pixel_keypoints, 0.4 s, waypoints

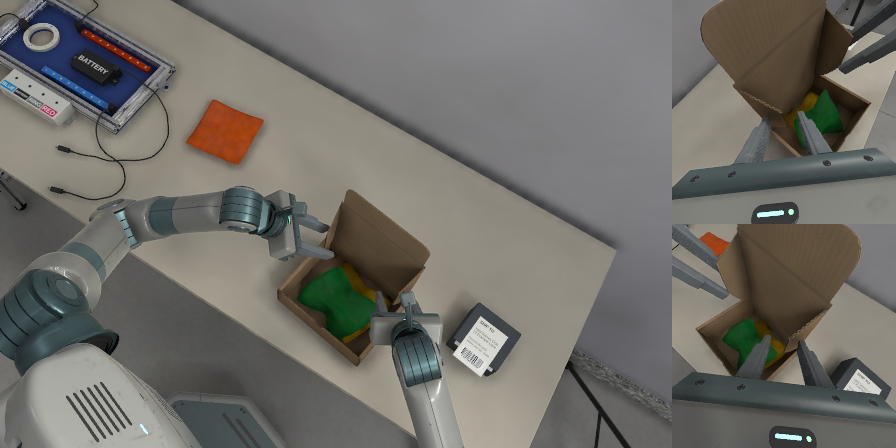R 120 156 1250, -6 -28 96, 100 3 7, 50. L -24 38 1291, 57 25 79, 14 91 -39, 50. Base. Camera 2209, 8 -40 -91

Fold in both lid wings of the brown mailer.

R593689496556641485585631491 L427475521467528503472488503 B500500500
